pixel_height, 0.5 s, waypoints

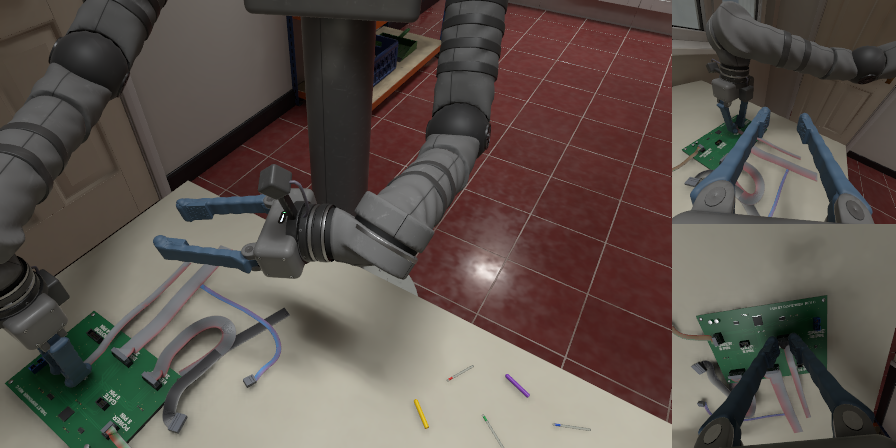R -359 559 291, -2 100 0, -84 -2 54, 16. L -191 393 383, -96 17 22, 21 -6 98, 44. Camera 593, -1 71 70, 100 1 0

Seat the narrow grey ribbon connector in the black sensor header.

R072368024502499499485 L180228200
